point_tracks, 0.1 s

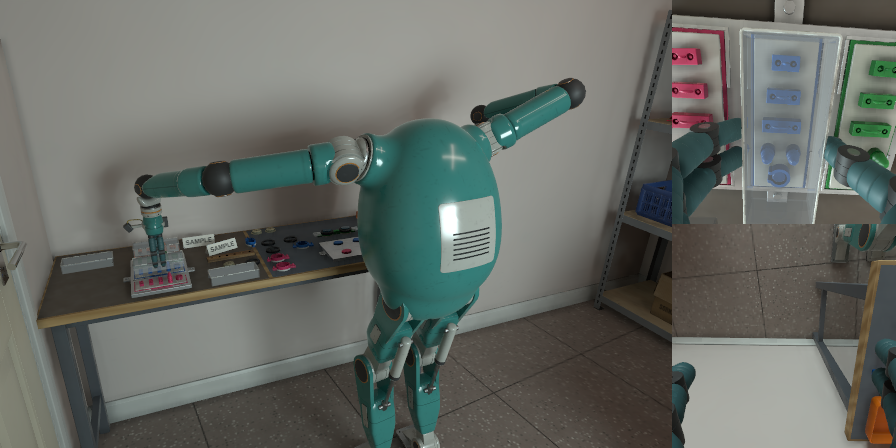R 516 -172 1775, -1 92 38, -90 16 -41, 126, tips 0 -75 146, 12 74 147, -12 74 147. L -557 106 1477, -1 92 39, -39 -36 85, 52, tips 0 35 145, 12 -34 146, -12 -35 146. Base. Camera 722, 1 -93 -38
0: (475.9, 145.8, 1.729)
1: (487.0, 174.9, 1.804)
2: (456.7, 179.6, 1.745)
3: (0.000, -0.075, 0.146)
4: (0.012, 0.074, 0.147)
5: (-0.012, 0.074, 0.147)
10: (152.1, 221.5, 1.431)
11: (156.6, 252.0, 1.508)
12: (158.2, 261.8, 1.447)
13: (0.000, 0.035, 0.145)
14: (0.012, -0.034, 0.146)
15: (-0.012, -0.035, 0.146)
base: (0.000, 0.000, 0.000)

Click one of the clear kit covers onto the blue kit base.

0: (475.9, 145.8, 1.729)
1: (487.0, 174.9, 1.804)
2: (456.7, 179.7, 1.745)
10: (152.2, 221.4, 1.431)
11: (156.8, 252.9, 1.502)
12: (158.1, 260.6, 1.453)
13: (0.000, 0.019, 0.142)
14: (0.012, -0.021, 0.144)
15: (-0.012, -0.022, 0.144)
